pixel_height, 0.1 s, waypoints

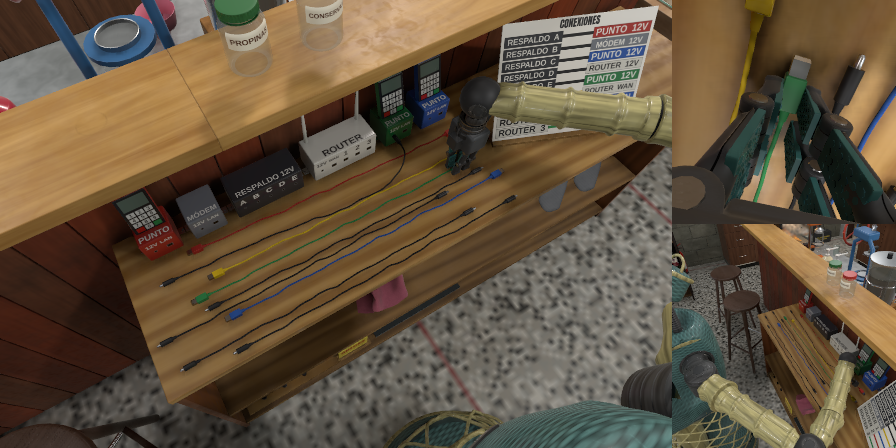R 287 938 688, 0 100 -1, 49 -1 -87, 14. Base. Camera 958, -3 88 48, 100 3 0

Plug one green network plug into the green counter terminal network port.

R458159032500500500486 B500500500
